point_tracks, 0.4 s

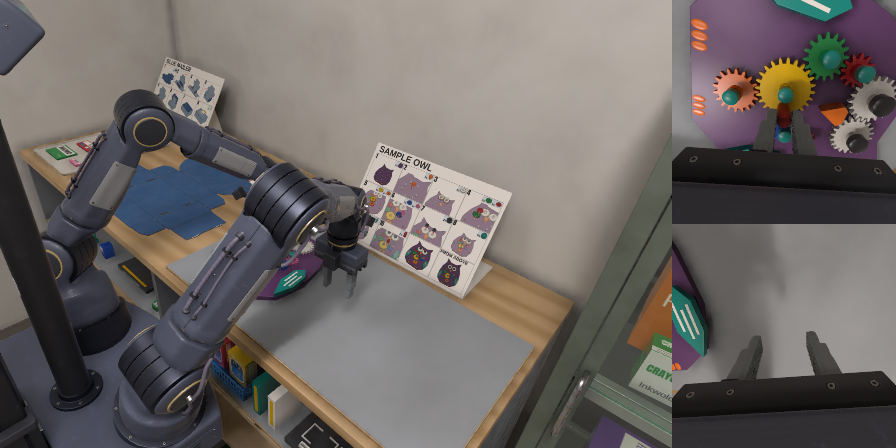R 5 143 1040, -6 84 54, 80 37 -48, 51. L -178 66 1210, -6 83 55, 49 -45 74, 16. Base. Camera 799, 7 -83 -55
0: (340.9, 242.5, 0.976)
1: (324.9, 278.8, 1.057)
2: (349.8, 292.3, 1.023)
10: (267.1, 209.3, 1.144)
11: (272.1, 244.3, 1.223)
12: (263.9, 251.1, 1.196)
base: (0.000, 0.000, 0.000)

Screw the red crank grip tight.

0: (340.9, 242.5, 0.976)
1: (324.9, 278.8, 1.058)
2: (349.8, 292.3, 1.023)
10: (267.2, 209.1, 1.144)
11: (272.0, 247.4, 1.212)
12: (264.3, 247.7, 1.209)
